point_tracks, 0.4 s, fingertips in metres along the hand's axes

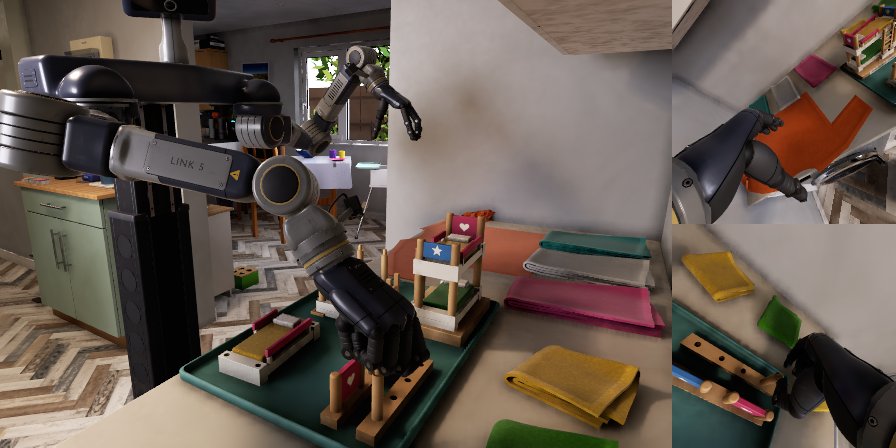R 50 171 507, 1 97 25, 84 13 -52, 8, tips 17 30 107, 18 63 107, 6 43 74, -10 40 66, -22 39 59. L 159 -244 1212, 0 97 25, -84 -13 53, 96, tips 15 12 123, 21 -106 124, 4 -106 125, -13 -107 122, -28 -104 102. Base. Camera 374, -1 -97 -25
0: (380.6, 273.8, 0.477)
1: (367.7, 368.1, 0.515)
2: (389.9, 375.6, 0.500)
3 thumb: (0.017, 0.030, 0.107)
4 index: (0.018, 0.063, 0.107)
5 middle: (0.006, 0.043, 0.074)
6 ring: (-0.010, 0.040, 0.066)
7 little: (-0.022, 0.039, 0.059)
10: (394.1, 88.6, 1.182)
11: (374.1, 133.7, 1.242)
12: (412.6, 134.8, 1.181)
13 thumb: (0.015, 0.012, 0.123)
14 index: (0.021, -0.106, 0.124)
15 middle: (0.004, -0.106, 0.125)
16 ring: (-0.013, -0.107, 0.122)
17 little: (-0.028, -0.104, 0.102)
base: (0.000, 0.000, 0.000)

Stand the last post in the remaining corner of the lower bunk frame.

0: (380.4, 280.3, 0.479)
1: (367.7, 374.0, 0.517)
2: (390.0, 381.6, 0.502)
4 index: (0.017, 0.063, 0.107)
6 ring: (-0.010, 0.041, 0.066)
7 little: (-0.021, 0.038, 0.059)
10: (394.0, 88.6, 1.182)
11: (374.0, 133.7, 1.242)
12: (412.5, 134.8, 1.181)
